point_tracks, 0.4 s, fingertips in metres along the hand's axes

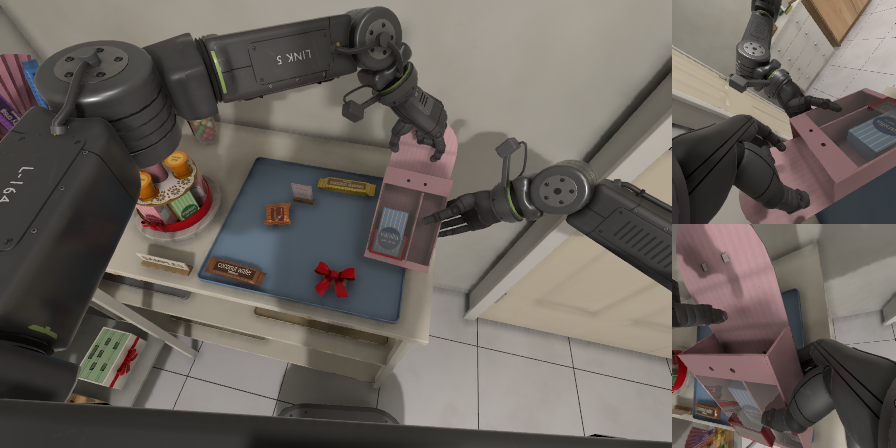R 159 -10 568, -92 33 19, 18 -6 98, 42, tips 12 11 104, 17 66 105, 3 66 106, -11 66 102, -23 61 92. L 134 -121 548, 5 41 91, -94 -29 18, 36, tips 12 -5 105, 13 -71 105, 5 -37 62, -8 -34 56, -18 -33 50. Base. Head 3 56. Camera 631, 0 -56 -83
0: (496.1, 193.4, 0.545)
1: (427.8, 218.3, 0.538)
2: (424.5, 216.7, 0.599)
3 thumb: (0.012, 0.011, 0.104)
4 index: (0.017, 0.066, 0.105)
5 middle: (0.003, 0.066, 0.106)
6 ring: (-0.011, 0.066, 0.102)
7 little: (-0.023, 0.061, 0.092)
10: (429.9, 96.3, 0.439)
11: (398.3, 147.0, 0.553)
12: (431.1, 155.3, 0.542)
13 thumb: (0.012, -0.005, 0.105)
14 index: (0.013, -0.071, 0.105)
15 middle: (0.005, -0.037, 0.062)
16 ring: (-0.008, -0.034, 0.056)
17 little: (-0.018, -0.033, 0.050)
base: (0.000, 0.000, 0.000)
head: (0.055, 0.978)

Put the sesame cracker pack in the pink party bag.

0: (496.1, 193.4, 0.545)
1: (427.4, 218.1, 0.545)
2: (424.9, 216.8, 0.591)
3 thumb: (0.014, 0.042, 0.096)
4 index: (0.017, 0.049, 0.102)
5 middle: (0.004, 0.056, 0.103)
6 ring: (-0.010, 0.062, 0.101)
7 little: (-0.021, 0.061, 0.092)
10: (395.0, 87.8, 0.432)
11: (388.6, 142.6, 0.546)
12: (419.6, 143.3, 0.528)
13 thumb: (0.012, -0.009, 0.105)
14 index: (0.013, -0.065, 0.105)
16 ring: (-0.008, -0.034, 0.055)
